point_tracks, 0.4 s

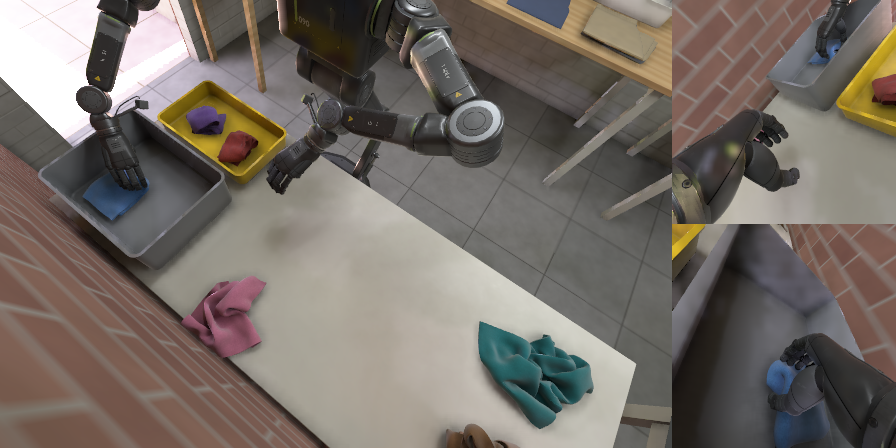R -584 -142 963, -13 53 84, 50 77 -41, 53, tips 15 13 124, 21 81 125, 4 82 125, -12 82 122, -27 83 109. L -132 -123 871, -20 48 85, 84 -37 40, 50, tips 15 -14 124, 21 -79 125, 4 -79 125, -13 -80 122, -27 -82 110. Base. Camera 892, 7 -42 -90
0: (121.3, 145.8, 0.862)
1: (135.2, 166.8, 0.978)
2: (141.3, 184.2, 0.948)
3: (0.015, 0.013, 0.124)
4: (0.021, 0.081, 0.125)
5: (0.004, 0.082, 0.125)
6: (-0.012, 0.082, 0.122)
7: (-0.027, 0.083, 0.109)
10: (289.2, 146.8, 0.768)
11: (297.3, 173.2, 0.885)
12: (273.8, 181.2, 0.857)
13: (0.015, -0.014, 0.124)
14: (0.021, -0.079, 0.125)
15: (0.004, -0.079, 0.125)
16: (-0.013, -0.080, 0.122)
17: (-0.027, -0.082, 0.110)
base: (0.000, 0.000, 0.000)

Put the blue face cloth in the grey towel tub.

0: (124.1, 149.8, 0.876)
1: (137.4, 169.9, 0.992)
2: (143.5, 187.4, 0.962)
3: (0.015, 0.012, 0.124)
4: (0.021, 0.081, 0.126)
5: (0.004, 0.081, 0.125)
7: (-0.027, 0.084, 0.109)
10: (289.2, 146.8, 0.768)
11: (297.2, 173.2, 0.885)
12: (273.8, 181.3, 0.857)
